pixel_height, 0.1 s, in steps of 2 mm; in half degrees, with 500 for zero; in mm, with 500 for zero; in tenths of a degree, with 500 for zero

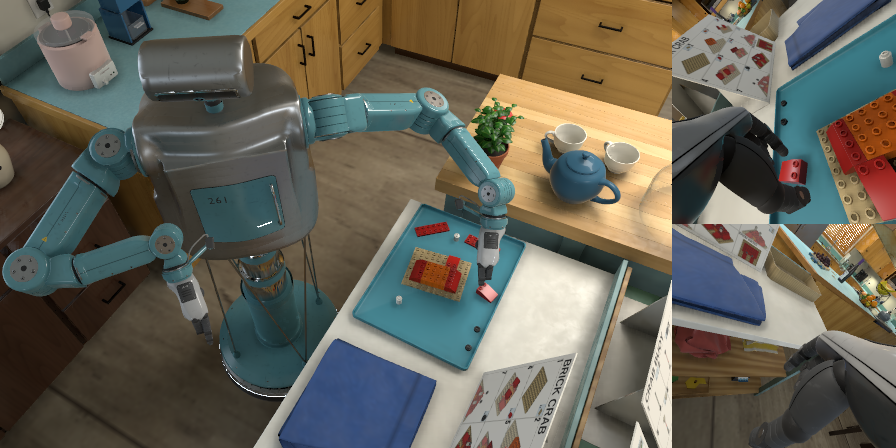R -367 1147 639, 0 100 0, 35 0 -94, 54, tips 15 0 124, 16 95 125, 6 43 74. L 305 1244 820, 0 100 0, 11 0 99, 29, tips 15 -16 124, 15 -77 125, 7 -43 74. Base. Camera 2130, -4 78 62, 100 6 0

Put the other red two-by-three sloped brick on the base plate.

R204322491500500500501t500500500i500500500m500500500 L483275443500531500501t500500500i501500500m500500500 B500500500
